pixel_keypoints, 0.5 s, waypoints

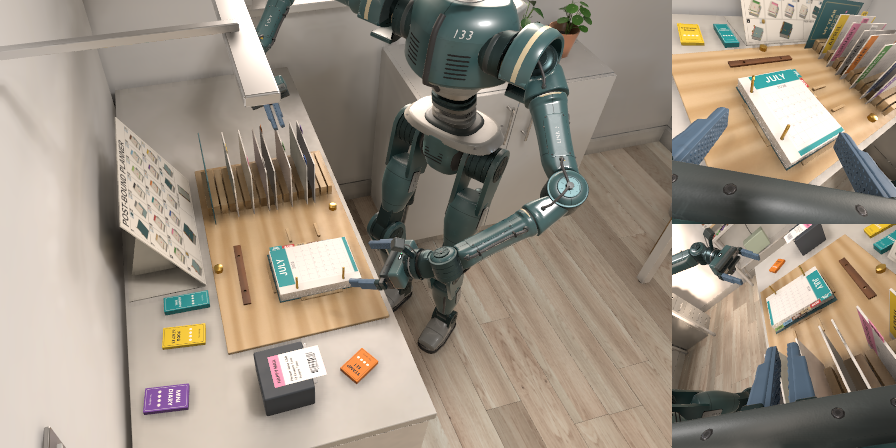R -157 -271 1583, 33 92 -19, -93 36 11, 9. L 68 92 1374, -80 3 60, 41 -70 59, 110. Base. Camera 1199, 2 -70 -72

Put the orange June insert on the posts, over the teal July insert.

R414286581428343594416346588 L572558500 B500500500
